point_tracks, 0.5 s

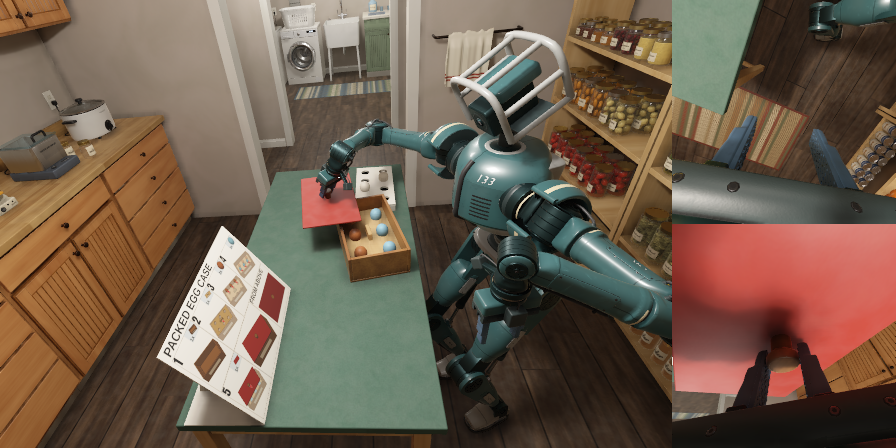R -35 -116 1342, -25 54 80, -70 47 -54, 31. L 335 226 759, 11 80 59, 98 -17 5, 60. Base. Camera 839, -10 -81 -58
0: (333.6, 169.4, 1.245)
1: (330.3, 188.1, 1.356)
2: (320.3, 194.0, 1.328)
10: (507.2, 292.4, 0.689)
11: (516.0, 329.3, 0.761)
12: (478.8, 336.3, 0.757)
base: (0.000, 0.000, 0.000)

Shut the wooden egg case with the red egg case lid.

0: (360.9, 178.8, 1.167)
1: (351.6, 200.2, 1.267)
2: (347.8, 202.7, 1.256)
10: (507.4, 292.6, 0.688)
11: (516.1, 329.5, 0.761)
12: (478.9, 336.4, 0.757)
